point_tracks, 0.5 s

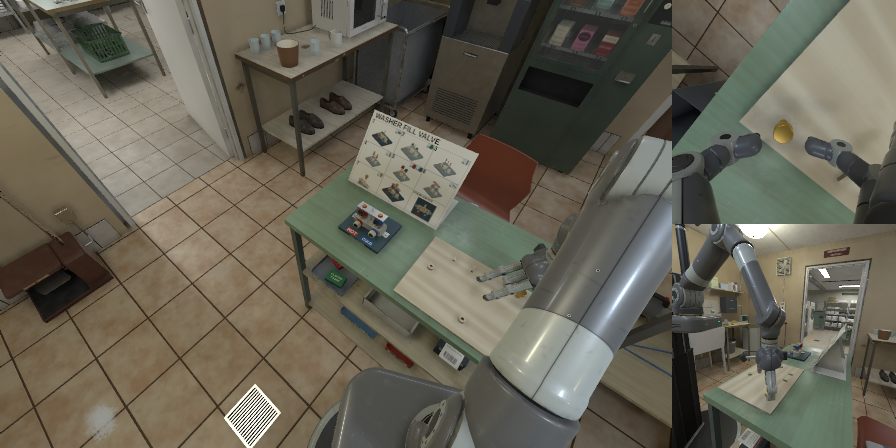R 570 199 895, 0 62 78, -100 1 0, 47, tips 0 -36 158, 30 125 157, 0 33 160, -30 125 157. Base. Camera 878, 0 -62 -78
0: (544.6, 268.5, 0.802)
1: (533.6, 288.3, 0.895)
2: (511.8, 288.4, 0.895)
3: (0.000, -0.036, 0.158)
4: (0.030, 0.125, 0.157)
5: (0.000, 0.033, 0.160)
6: (-0.030, 0.125, 0.157)
base: (0.000, 0.000, 0.000)

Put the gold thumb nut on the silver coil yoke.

0: (542.3, 271.5, 0.809)
1: (530.4, 290.8, 0.903)
2: (511.2, 291.0, 0.903)
3: (0.000, -0.033, 0.158)
4: (0.030, 0.124, 0.157)
5: (0.000, 0.029, 0.160)
6: (-0.030, 0.126, 0.156)
